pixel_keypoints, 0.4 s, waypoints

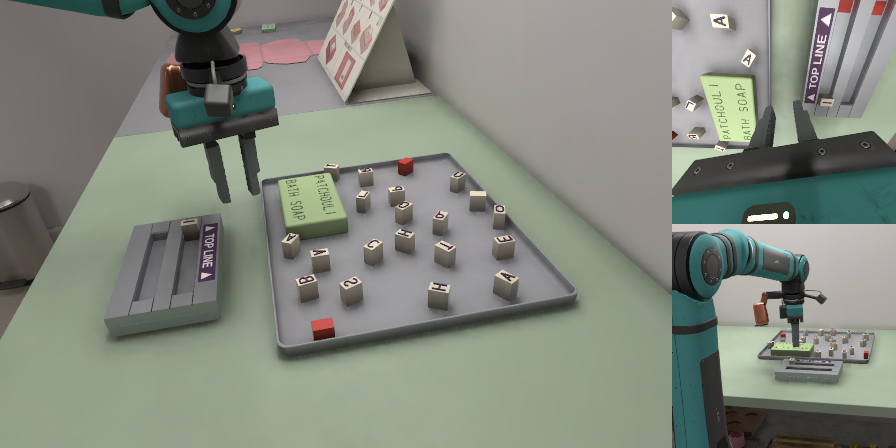R -119 -44 611, 8 85 52, -89 29 -34, 26. Camera 349, -8 -85 -52

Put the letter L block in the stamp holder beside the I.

R497283553513412560494434536
